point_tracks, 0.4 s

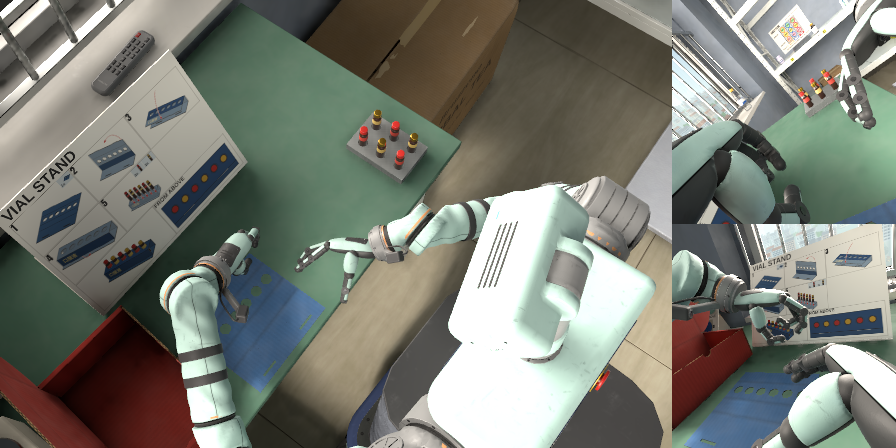R -25 105 1313, -51 84 18, -81 -54 23, 81, tips 13 -10 103, 18 89 104, 3 90 105. L -152 53 1333, 21 13 97, -33 94 -5, 10, tips 14 -24 91, 14 -56 92, 5 -36 63. Base. Camera 1367, 1 -37 -93
0: (355.5, 225.3, 1.291)
1: (343.8, 297.3, 1.301)
2: (298.7, 265.9, 1.324)
3: (0.013, -0.010, 0.103)
4: (0.018, 0.089, 0.104)
5: (0.003, 0.090, 0.105)
10: (228.4, 245.6, 1.216)
11: (248.7, 259.9, 1.332)
12: (254.3, 244.5, 1.334)
13: (0.014, -0.024, 0.091)
14: (0.014, -0.056, 0.092)
15: (0.005, -0.036, 0.063)
base: (0.000, 0.000, 0.000)

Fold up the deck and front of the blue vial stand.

0: (356.1, 236.9, 1.317)
1: (345.3, 306.4, 1.336)
2: (301.6, 275.2, 1.358)
10: (245.2, 241.4, 1.263)
11: (250.0, 263.8, 1.375)
12: (258.6, 250.5, 1.382)
